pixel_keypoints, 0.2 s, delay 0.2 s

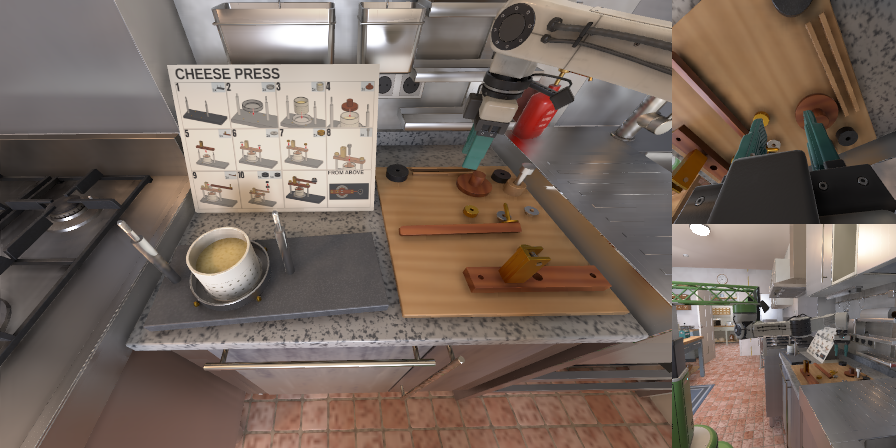R 285 -145 512, 0 67 74, 33 -70 63, 46. Base. Head -14 48. Camera 410, 0 -67 -74

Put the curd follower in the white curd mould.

R676321602649414589648391582 B500500500
